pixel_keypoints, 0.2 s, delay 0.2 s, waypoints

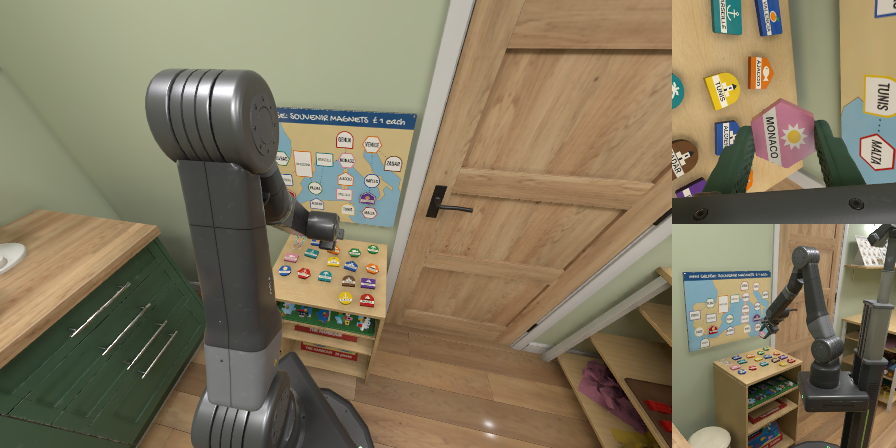R -11 44 804, 9 17 98, 17 -97 15, 46. Base. Head -40 40. Camera 742, 0 -77 -64

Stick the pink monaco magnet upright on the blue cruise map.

R494481501498488512500465489 B500500500 E505499
